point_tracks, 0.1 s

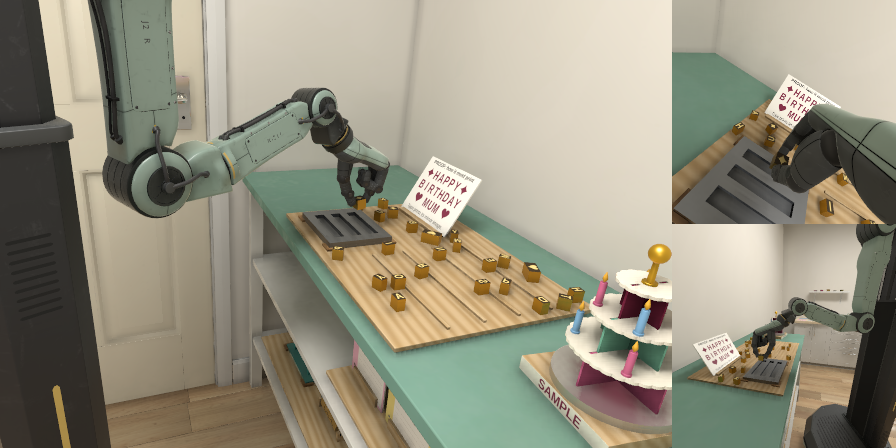R 52 -59 1120, -3 84 54, 90 -21 39, 7, tips 20 38 148, 22 74 150, 8 54 75, -13 52 67. Base. Camera 452, 6 -92 -38
0: (361.9, 146.6, 1.055)
1: (353.1, 197.5, 1.115)
2: (363.8, 195.1, 1.125)
3: (0.020, 0.038, 0.148)
4: (0.022, 0.074, 0.150)
5: (0.008, 0.054, 0.075)
6: (-0.013, 0.052, 0.067)
base: (0.000, 0.000, 0.000)

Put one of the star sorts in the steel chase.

0: (355.4, 148.0, 1.094)
1: (350.3, 196.9, 1.155)
2: (358.2, 195.2, 1.162)
3: (0.021, 0.047, 0.146)
4: (0.022, 0.065, 0.148)
